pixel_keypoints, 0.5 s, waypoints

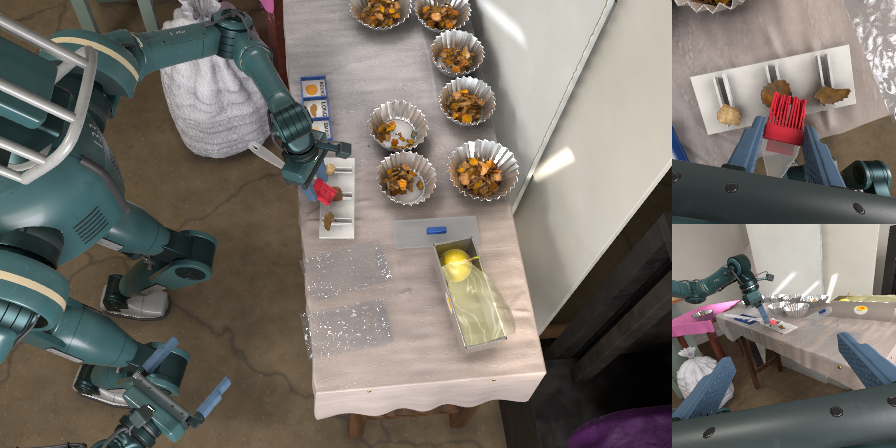R -236 239 1350, 60 -68 42, 80 51 -31, 110. L -39 -78 1621, 20 51 84, -43 81 -40, 40. Base. Camera 1471, 1 -44 -90

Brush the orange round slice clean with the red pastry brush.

L476380505483446506493418503 B500500500
